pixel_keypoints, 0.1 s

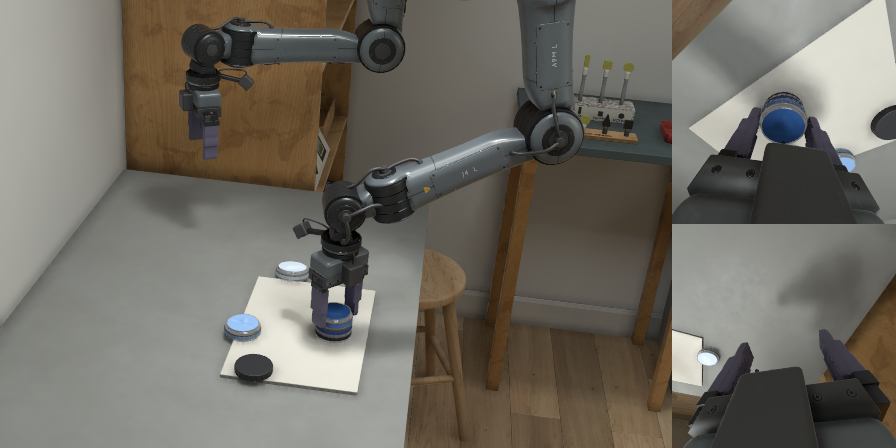R -273 -166 2085, -6 89 45, -38 -44 81, 94. L -1 156 1792, -7 89 46, -77 24 -59, 63. Base. Camera 1009, 7 -89 -46

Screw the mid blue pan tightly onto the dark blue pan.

R367295500 L503544500478635509517630492 B500500500
